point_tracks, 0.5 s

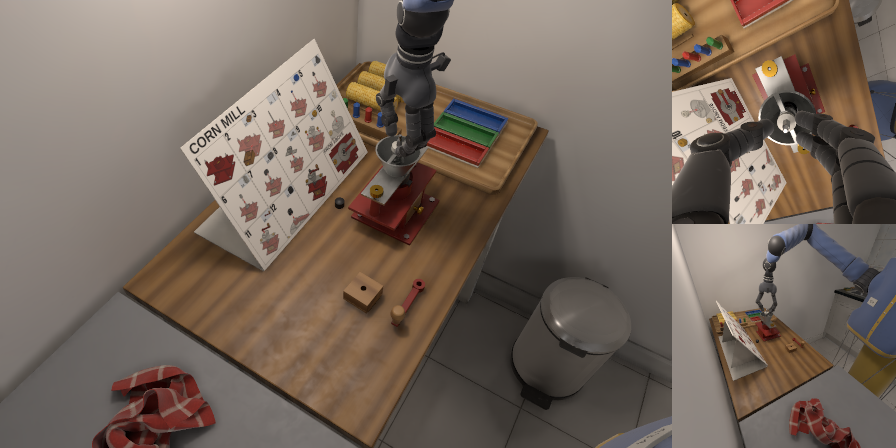R 123 -173 1001, -4 58 81, 51 71 -49, 28, tips 0 -25 176, 15 24 178, -15 28 180. Base. Camera 873, 0 -64 -77
0: (407.7, 85.1, 0.904)
1: (391.2, 126.8, 1.013)
2: (405.4, 142.3, 0.989)
3: (0.000, -0.025, 0.176)
4: (0.015, 0.024, 0.178)
5: (-0.015, 0.028, 0.180)
base: (0.000, 0.000, 0.000)

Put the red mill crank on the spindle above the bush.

0: (412.4, 89.8, 0.860)
1: (383.3, 127.2, 0.977)
2: (422.4, 156.1, 0.936)
3: (0.000, -0.055, 0.177)
4: (0.015, 0.053, 0.178)
5: (-0.015, 0.053, 0.178)
